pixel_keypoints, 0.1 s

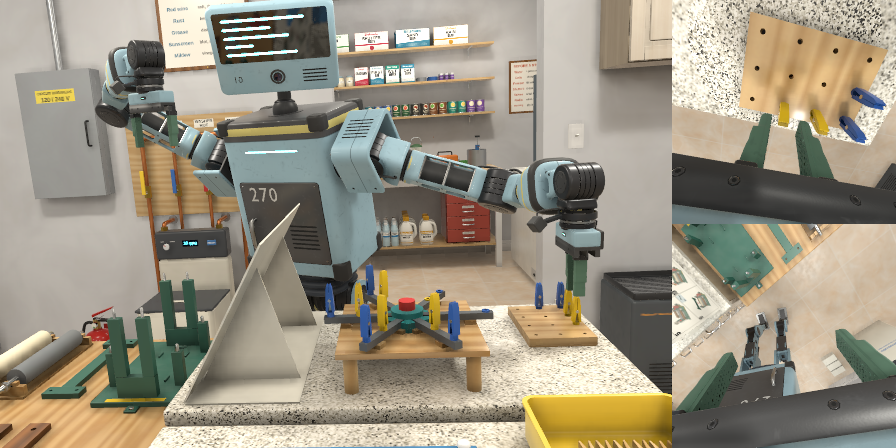R -447 -204 1360, 6 98 18, -87 -4 50, 110. L 469 123 1068, 5 98 18, 8 -18 98, 28. Base. Camera 1336, -6 -98 -18

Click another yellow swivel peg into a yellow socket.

L738507500733590500741602501 B500500500
